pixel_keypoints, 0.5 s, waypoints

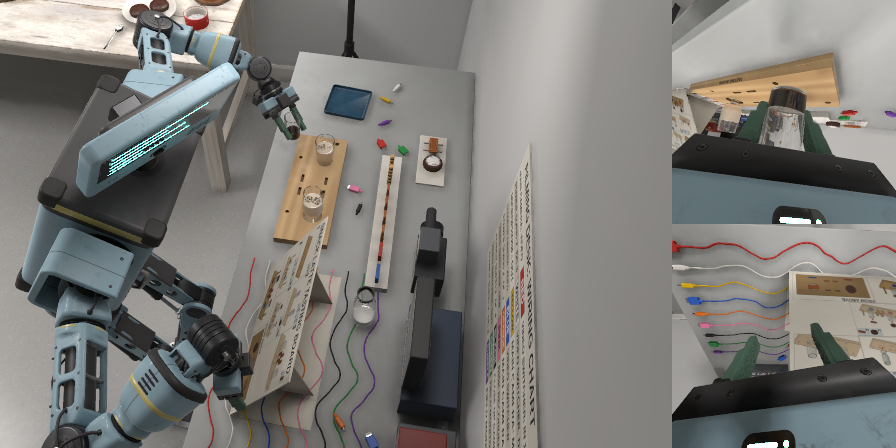R -194 327 1315, 11 59 80, -11 -80 60, 72. L -121 -278 1949, 50 84 22, 73 -54 42, 46. Base. Camera 1492, 2 -59 -80

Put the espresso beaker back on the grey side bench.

L437288542465328544453343545 B500500500
